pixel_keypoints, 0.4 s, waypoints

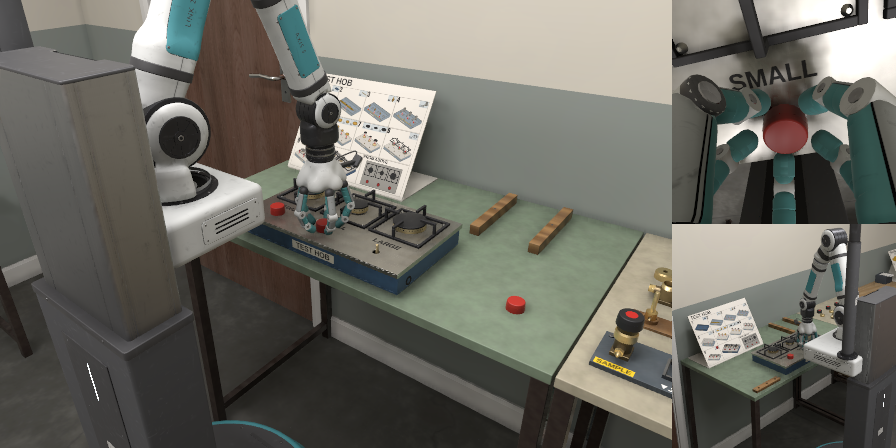R -27 -3 1179, 3 88 47, -27 46 -85, 44, tips 0 -30 146, 29 -9 146, 18 25 146, -18 24 146, -28 -9 146. Base. Camera 632, -3 -88 -47

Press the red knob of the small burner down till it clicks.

R484417498491482501482504496t500499501i501500500m501501500r499501500l498500500 B500499500
